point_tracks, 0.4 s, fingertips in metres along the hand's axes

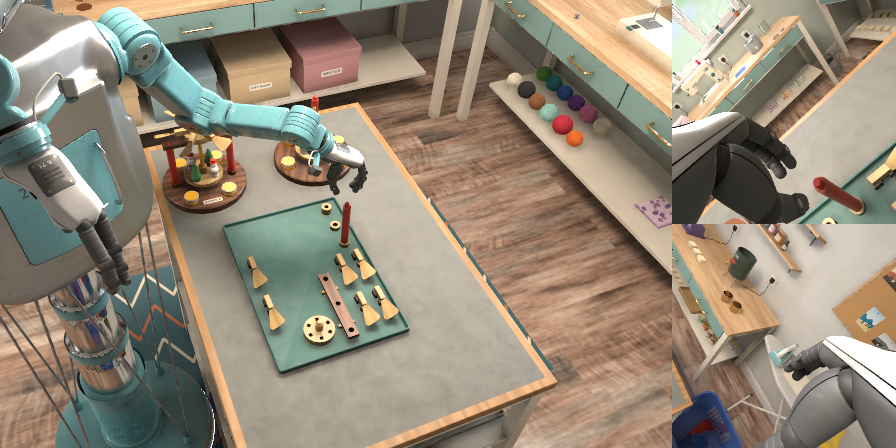R -292 33 766, -4 69 73, 71 54 -46, 96, tips 15 -12 123, 21 106 124, 4 106 125. L 22 -84 1479, -4 68 73, -92 25 -29, 28, tips 15 -25 124, 24 -69 125, 6 -68 125. Base. Camera 1208, 4 -68 -73
0: (64.8, 176.2, 0.679)
1: (66.6, 224.2, 0.793)
2: (117.8, 278.1, 0.739)
3 thumb: (0.015, -0.012, 0.123)
4 index: (0.021, 0.106, 0.124)
5 middle: (0.004, 0.106, 0.125)
10: (347.4, 146.8, 1.391)
11: (334.8, 189.2, 1.472)
12: (353.9, 184.3, 1.486)
13 thumb: (0.015, -0.025, 0.124)
14 index: (0.024, -0.069, 0.125)
15 middle: (0.006, -0.068, 0.125)
base: (0.000, 0.000, 0.000)

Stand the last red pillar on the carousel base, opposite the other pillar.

0: (64.8, 176.6, 0.679)
1: (66.6, 224.5, 0.793)
2: (117.8, 278.4, 0.739)
10: (349.5, 154.8, 1.391)
11: (336.6, 196.6, 1.472)
12: (355.8, 192.1, 1.485)
13 thumb: (0.015, -0.026, 0.124)
14 index: (0.024, -0.068, 0.125)
